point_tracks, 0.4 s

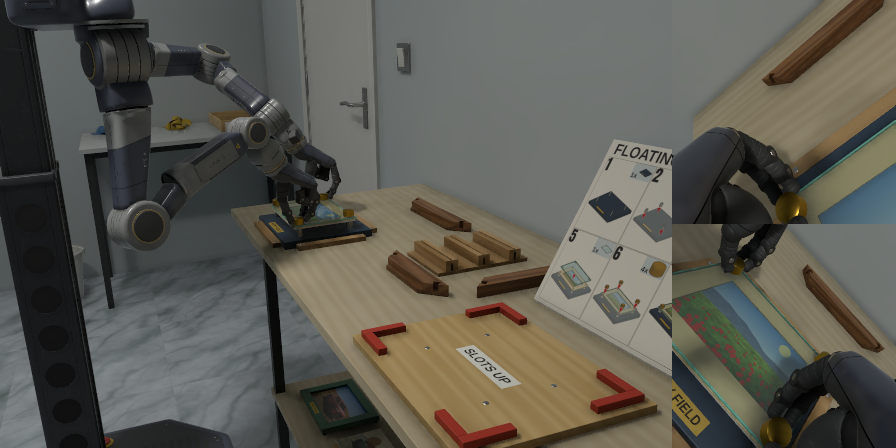R -87 -16 1479, 4 96 29, 81 -20 55, 18, tips 15 31 124, 24 63 125, 6 64 125, -10 40 58, -21 40 53. L -34 -78 1682, 5 95 29, -95 14 -28, 17, tips 18 -31 123, 23 -63 125, 5 -63 125, -9 -41 58, -21 -40 53. Base. Camera 463, -5 -96 -28
0: (293.0, 163.7, 1.444)
1: (289.3, 217.4, 1.469)
2: (303.4, 214.1, 1.490)
3: (0.015, 0.031, 0.124)
4: (0.024, 0.063, 0.125)
5: (0.006, 0.064, 0.125)
6: (-0.010, 0.040, 0.058)
7: (-0.021, 0.040, 0.053)
10: (319.3, 146.8, 1.647)
11: (315.0, 193.7, 1.677)
12: (328.8, 192.0, 1.687)
13: (0.018, -0.031, 0.123)
14: (0.023, -0.063, 0.125)
15: (0.005, -0.063, 0.125)
16: (-0.009, -0.041, 0.058)
17: (-0.021, -0.040, 0.053)
base: (0.000, 0.000, 0.000)

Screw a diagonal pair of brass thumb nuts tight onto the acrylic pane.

0: (292.8, 164.0, 1.445)
1: (291.1, 216.5, 1.477)
2: (301.2, 215.7, 1.480)
3: (0.018, 0.052, 0.116)
4: (0.022, 0.052, 0.121)
5: (0.006, 0.054, 0.120)
6: (-0.011, 0.042, 0.057)
7: (-0.021, 0.041, 0.051)
10: (318.9, 146.6, 1.649)
11: (317.2, 192.7, 1.685)
12: (325.7, 192.7, 1.681)
13: (0.016, -0.049, 0.117)
14: (0.021, -0.050, 0.121)
15: (0.005, -0.053, 0.121)
16: (-0.010, -0.041, 0.057)
17: (-0.021, -0.041, 0.052)
